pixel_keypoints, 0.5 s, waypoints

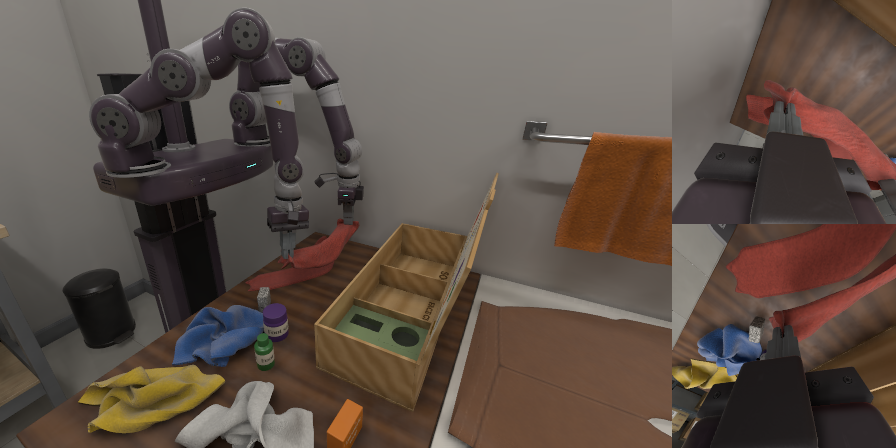R -127 74 832, -8 92 38, 90 -10 42, 4. L 41 -13 1020, 3 87 49, -21 48 -85, 4. Base. Camera 532, -1 -91 -41

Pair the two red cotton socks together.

R455493535446555528452554525 L506459510508507525509503516 B500500500
